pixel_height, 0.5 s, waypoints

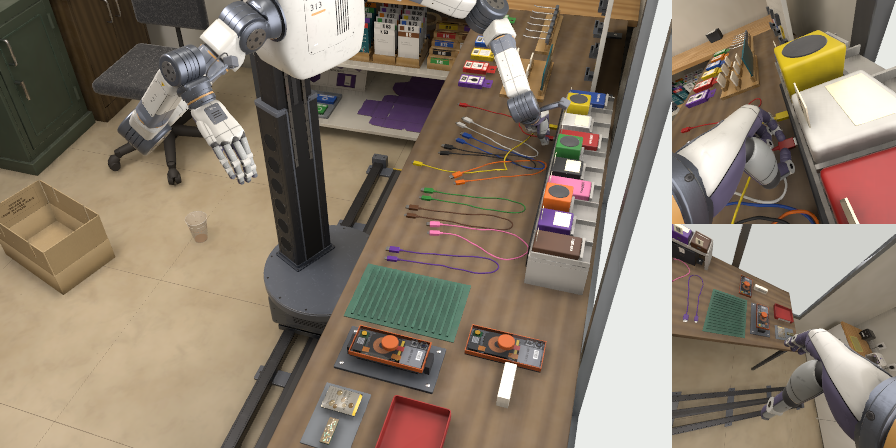R -270 865 1188, 0 100 0, 67 0 -75, 96, tips 15 -12 123, 21 106 124, 4 106 125, -13 107 122, -28 104 102. L 541 1211 1691, 33 94 -5, -26 4 -96, 4, tips 17 -33 106, 18 -60 108, 7 -45 63, -10 -43 56, -22 -42 51. Base. Camera 1237, -4 66 75, 100 6 0

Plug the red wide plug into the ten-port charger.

R234161372500500500500 L549139027501498500496t503480488i505521486m500500500r500500500l500500500 B500500500
